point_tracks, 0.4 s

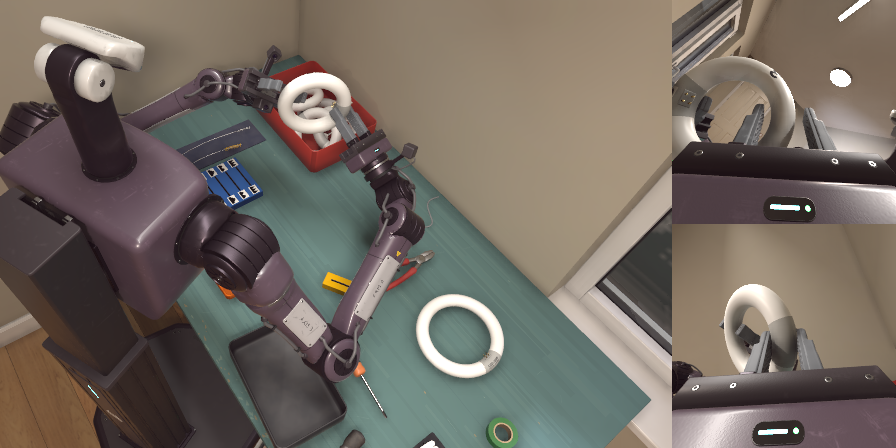R 11 -232 1097, -54 -84 -6, 57 -42 70, 30. L -91 -259 1040, 54 23 -81, -77 -24 -58, 48. Base. Camera 1134, 8 -58 -81
0: (371.8, 159.7, 1.105)
1: (333.6, 113.9, 1.080)
2: (347.2, 107.3, 1.115)
10: (262.1, 88.9, 1.137)
11: (273.7, 83.7, 1.020)
12: (302.4, 97.2, 1.060)
base: (0.000, 0.000, 0.000)

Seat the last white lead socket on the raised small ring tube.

0: (371.7, 159.6, 1.104)
1: (337.6, 111.7, 1.090)
2: (343.1, 109.1, 1.104)
10: (248.5, 86.7, 1.168)
11: (260.8, 82.9, 1.053)
12: (288.3, 95.9, 1.095)
